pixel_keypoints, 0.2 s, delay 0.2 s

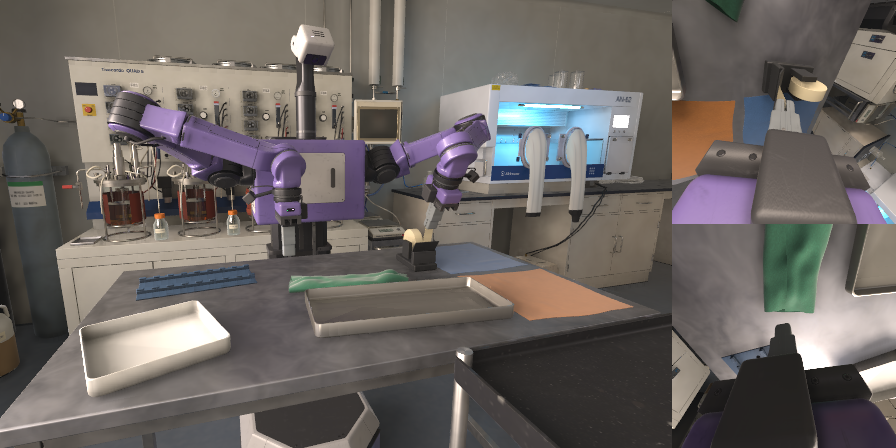R -115 64 889, 1 98 20, 28 19 -94, 0. L 251 -2 964, -13 79 60, -26 -61 75, 2. Base. Camera 330, 0 -98 -20

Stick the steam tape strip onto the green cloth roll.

R451465500 L604434509591492500593496505 B500500500
